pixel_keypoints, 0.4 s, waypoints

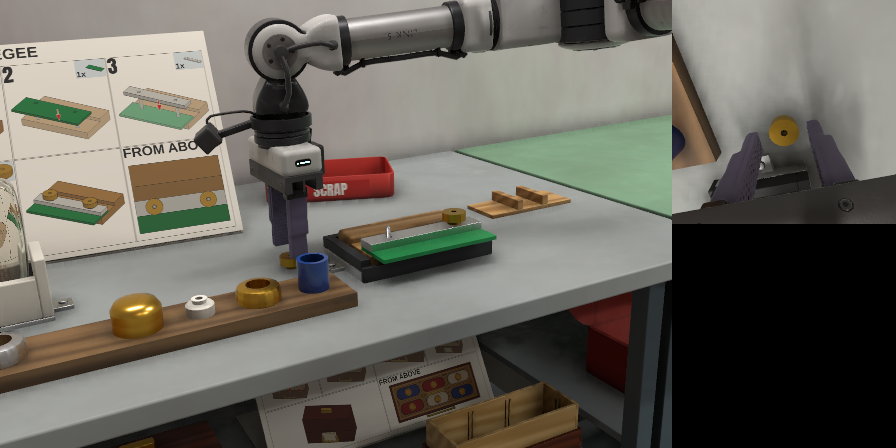R -55 20 901, 5 95 31, -44 -26 86, 42. Base. Camera 1128, -5 -95 -31

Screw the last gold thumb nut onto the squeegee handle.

R448398506 B500500500
